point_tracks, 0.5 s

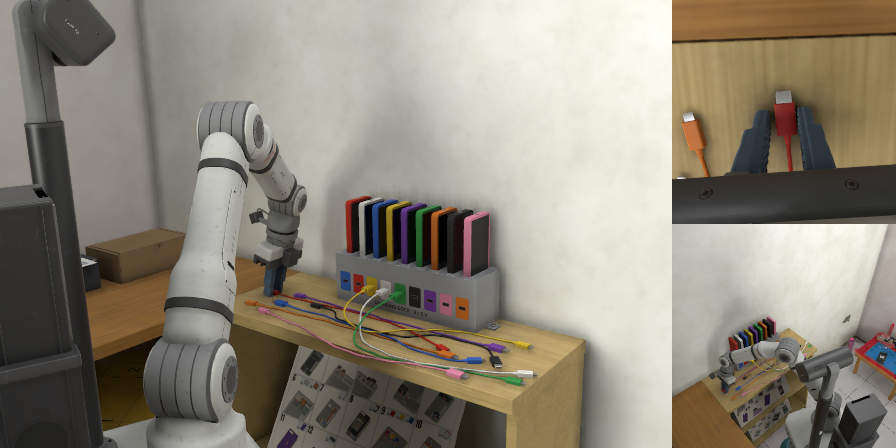R -143 147 1595, -17 91 39, 61 -21 76, 22. Camera 532, -4 -97 -24
0: (279.6, 240.4, 1.549)
1: (266.0, 290.4, 1.579)
2: (278.4, 285.2, 1.611)

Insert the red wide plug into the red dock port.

0: (279.6, 239.0, 1.548)
1: (269.3, 287.7, 1.586)
2: (275.3, 285.2, 1.602)
